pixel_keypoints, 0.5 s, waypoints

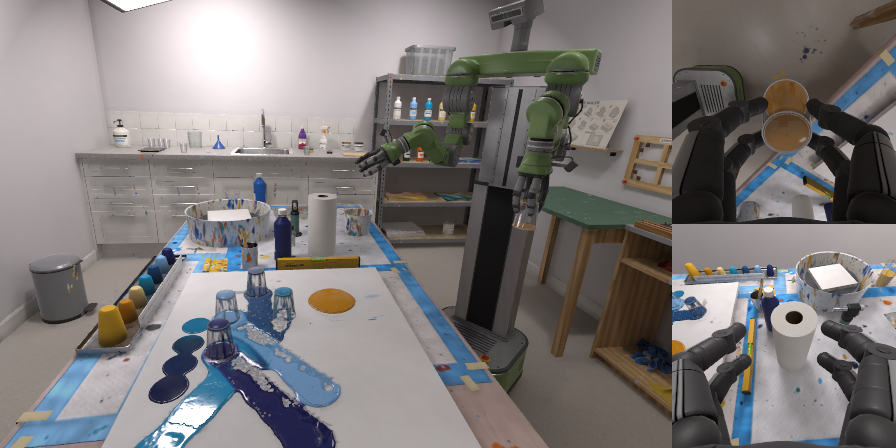R 98 -209 1350, -88 48 7, -9 -31 95, 72, tips 18 -44 146, 18 44 147, -18 44 147, -18 -44 146. L 520 -44 988, -3 95 31, -71 20 -68, 36, tips 18 29 146, 18 -23 146, -18 -20 146, -18 25 146. Base. Camera 559, 3 -95 -31

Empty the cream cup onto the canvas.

R554391501527418500523411500t500499500i500500500m500500500r500500500 L698408500687476505692473495t500494499i500509498m500509498r500492498 B437418557
